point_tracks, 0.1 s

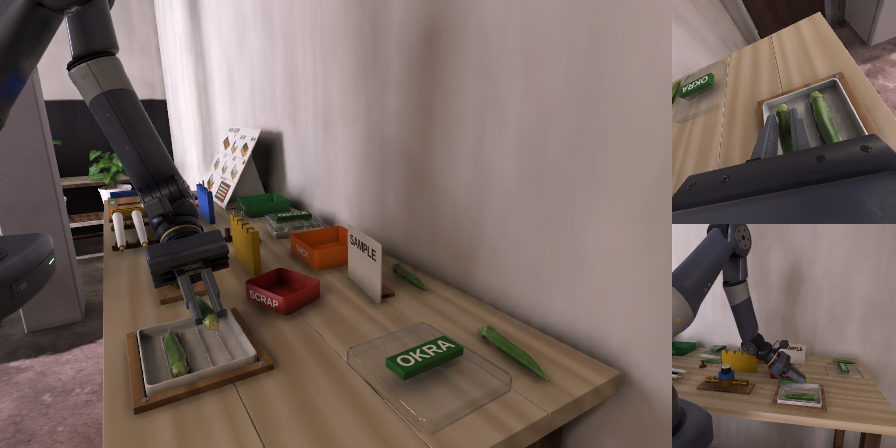R -179 121 565, 46 73 -51, -87 24 -43, 18. Base. Camera 329, -2 -96 -27
0: (183.3, 244.7, 0.626)
1: (219.7, 305.7, 0.573)
2: (192.5, 314.7, 0.557)
base: (0.000, 0.000, 0.000)

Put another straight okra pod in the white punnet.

0: (184.4, 249.2, 0.619)
1: (220.5, 311.7, 0.566)
2: (194.8, 320.3, 0.550)
